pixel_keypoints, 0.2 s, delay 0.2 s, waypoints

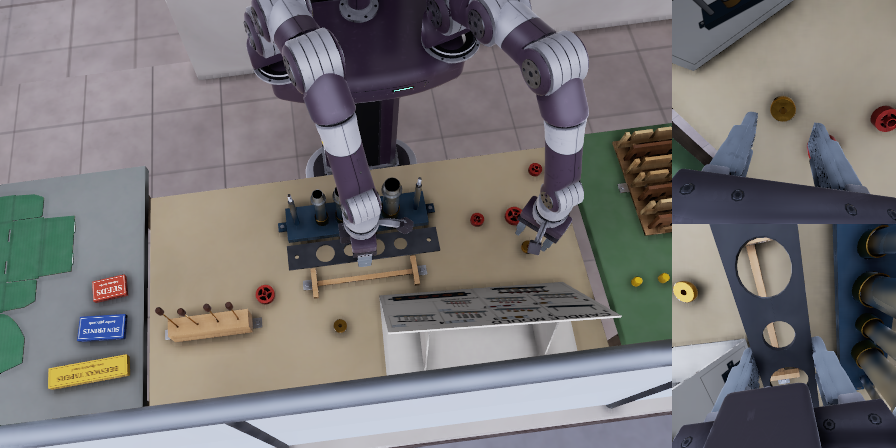R 58 53 1328, 6 41 91, -12 -90 41, 56. L 449 28 1386, 5 40 92, -79 -55 28, 54. Base. Camera 2162, -5 -40 -91

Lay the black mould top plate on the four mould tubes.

R522467460526524466521482463 L709485499 B500500500
